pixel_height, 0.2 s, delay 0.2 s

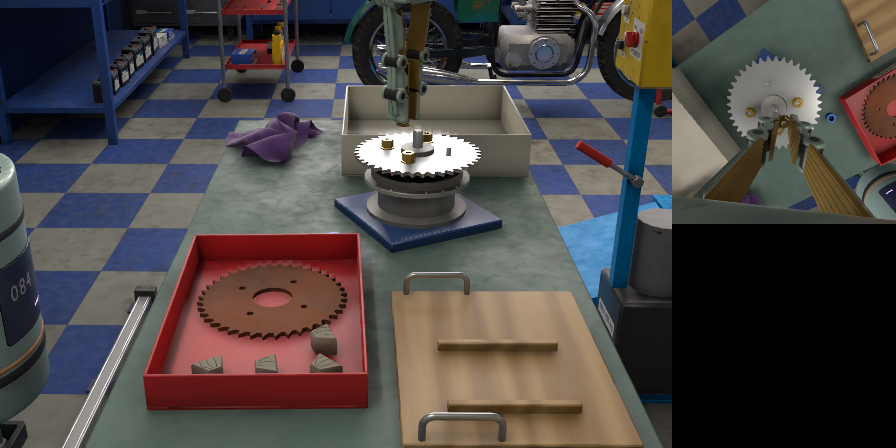R 100 369 1271, -1 100 0, -66 -1 -75, 16. Camera 561, 0 41 91, 100 1 0

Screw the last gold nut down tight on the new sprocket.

R437108189501426499494
